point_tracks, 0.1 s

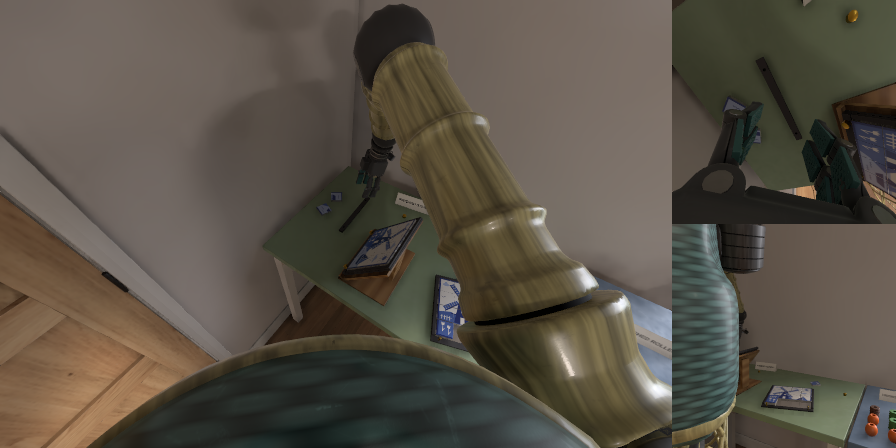R 114 -141 1057, -19 63 75, 26 77 -58, 63. Camera 883, 0 -64 -77
0: (374.5, 160.7, 0.967)
1: (361.6, 178.6, 1.081)
2: (368.7, 193.8, 1.032)

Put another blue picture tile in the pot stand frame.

0: (360.6, 158.9, 1.003)
1: (349.5, 176.1, 1.118)
2: (353.8, 190.8, 1.067)
